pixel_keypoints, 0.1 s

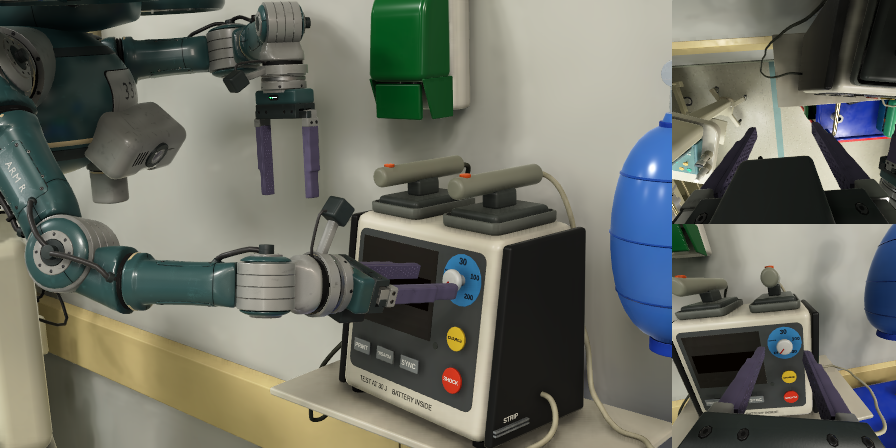R 108 67 1047, 78 2 62, 58 32 -75, 55. L -66 -51 1264, 5 99 15, 72 7 -69, 80. Camera 1585, -4 -98 -21

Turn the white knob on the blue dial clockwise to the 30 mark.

R525588513586569506620596517
